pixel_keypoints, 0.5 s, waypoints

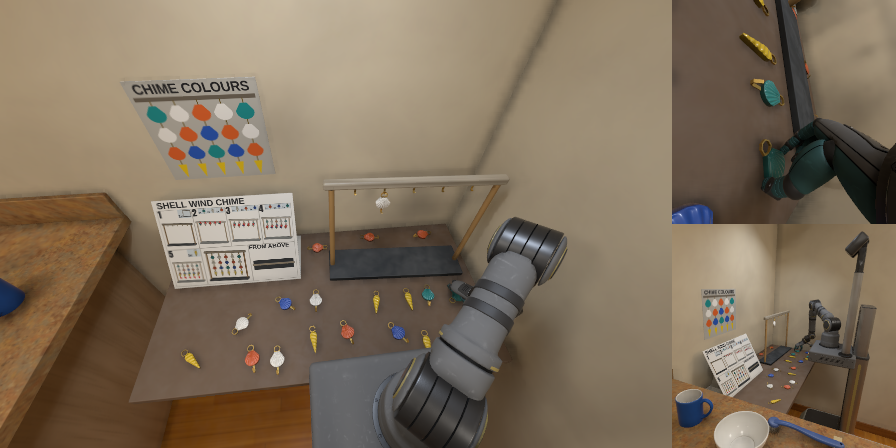R 399 232 870, 31 44 84, -58 -62 54, 23, tips 12 14 104, 12 64 106, 5 36 62. Base. Head -7 49. Camera 818, 0 -66 -75

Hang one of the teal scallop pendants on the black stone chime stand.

R623591500624609505617600496t501505499i501495499m500500496
